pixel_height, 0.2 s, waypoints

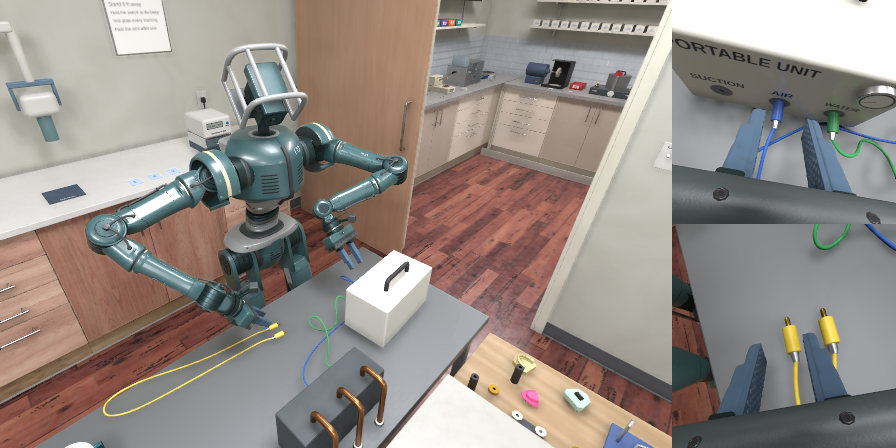R -199 846 810, 55 75 37, 56 0 -83, 34. L 82 756 981, 54 71 -45, -64 0 -77, 34. Base. Camera 899, 1 53 85, 100 -2 0

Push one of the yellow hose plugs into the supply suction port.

R263318053 L354262143 B500500500
